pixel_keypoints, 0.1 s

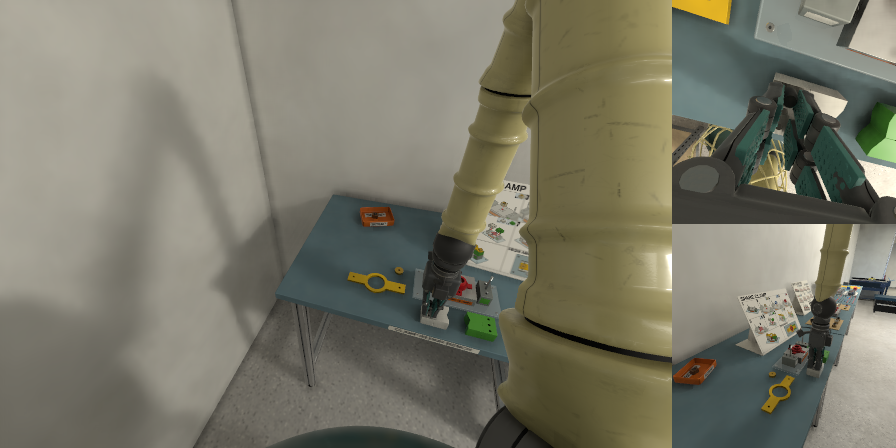R 263 226 745, 0 78 63, 95 19 -23, 13. Base. Camera 698, 0 -78 -63

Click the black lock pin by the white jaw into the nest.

R603577497589617496598621499 B500500500
